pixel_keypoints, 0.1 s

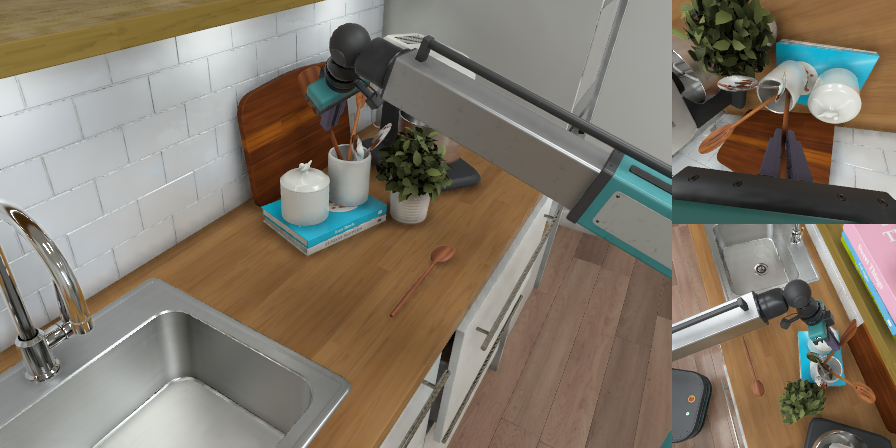R -15 -228 1140, -15 30 94, -79 53 -30, 10. Camera 692, 3 -84 -55

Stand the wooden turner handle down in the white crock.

R500305503497345502489353504
